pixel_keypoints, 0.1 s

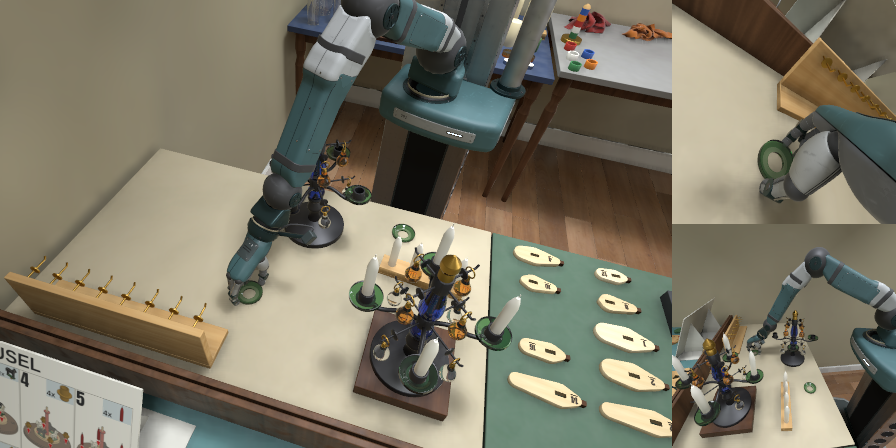R -184 141 900, -8 68 73, -67 51 -54, 34, tips 15 14 124, 15 83 126, 6 43 74. Base. Camera 785, 8 -67 -73

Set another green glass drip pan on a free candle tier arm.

R409545501420589496406605505t501508499i501493499m500500498 B500500500
